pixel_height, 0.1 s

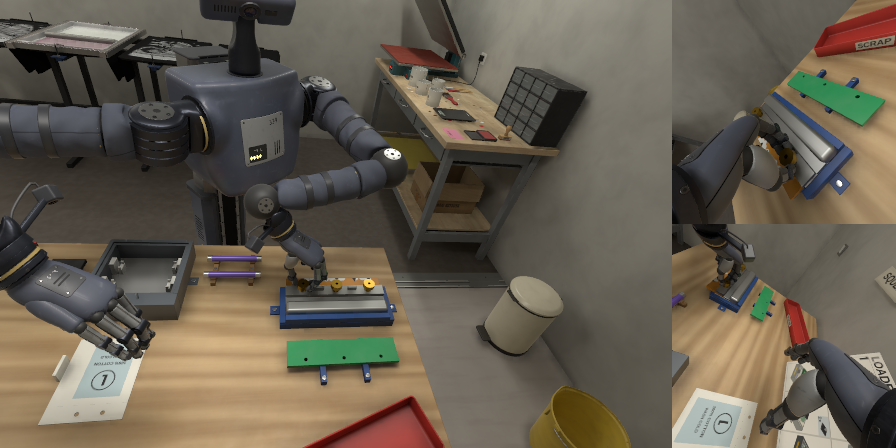R -278 473 295, 0 100 0, 100 0 -9, 96, tips 15 -12 123, 21 106 124, 4 106 125, -13 107 122, -28 104 102. L 3 603 533, -1 100 -2, -99 0 15, 20, tips 14 -29 124, 24 -64 125, 6 -64 124, -10 -43 56, -22 -42 51. Base. Camera 670, 8 61 78, 99 -13 0

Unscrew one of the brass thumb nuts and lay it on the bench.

R106329196500500500500 L302282067502454500485t503488497i499507498m501504498r500501501l500500500 B500500500
